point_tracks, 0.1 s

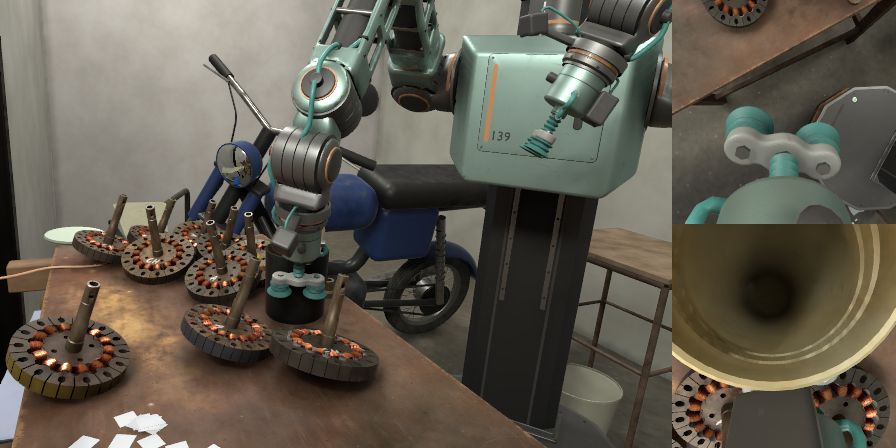R -52 92 693, -9 89 44, 99 4 11, 40. L 242 -88 627, -49 84 23, 24 -13 96, 40. Camera 995, 6 -97 -24
0: (301.8, 211.0, 0.640)
1: (274.3, 290.3, 0.689)
2: (318.6, 291.6, 0.696)
10: (591.6, 62.1, 0.599)
11: (529.0, 151.4, 0.656)
12: (535.6, 151.0, 0.598)

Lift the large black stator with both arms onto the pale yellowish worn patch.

0: (301.8, 210.1, 0.645)
1: (274.6, 288.8, 0.695)
2: (318.5, 290.1, 0.702)
